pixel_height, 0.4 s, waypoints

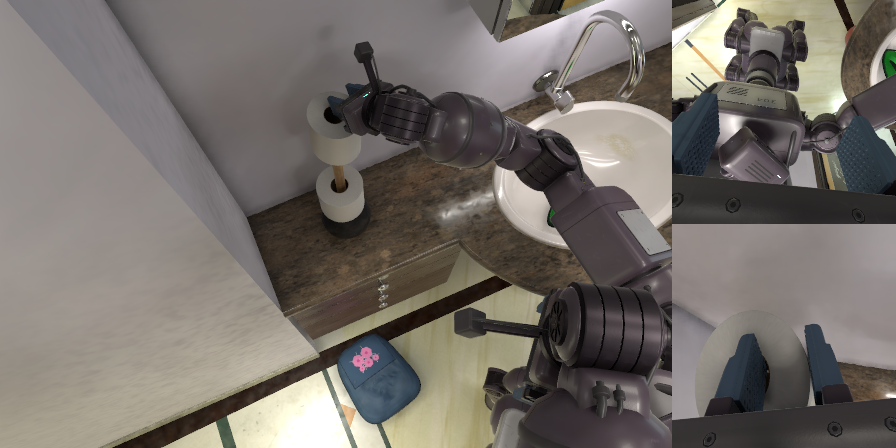R -51 806 565, -58 54 61, 76 9 65, 34. L 188 621 76, 0 100 0, 38 0 93, 94. Camera 1296, -8 93 37, 100 8 0

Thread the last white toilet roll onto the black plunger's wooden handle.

R348126397500500500494 L544353676
